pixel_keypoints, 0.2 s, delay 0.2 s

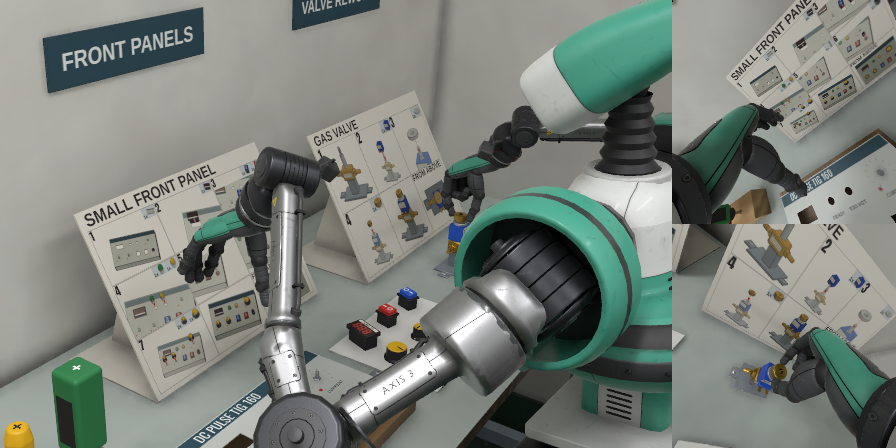R 243 -22 1700, -4 92 40, -77 -28 57, 13, tips 15 27 125, 15 66 125, 6 44 74, -10 40 66, -21 39 59. L -139 82 1198, -4 91 41, 78 28 -56, 96, tips 15 12 123, 21 -106 124, 4 -106 125, -13 -107 122, -28 -104 102. Base. Camera 779, 4 -91 -41

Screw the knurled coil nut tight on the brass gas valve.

R628395500626484501619480498t501515496i502487496m500500497r500500497l500500498 L398468500 B500500500
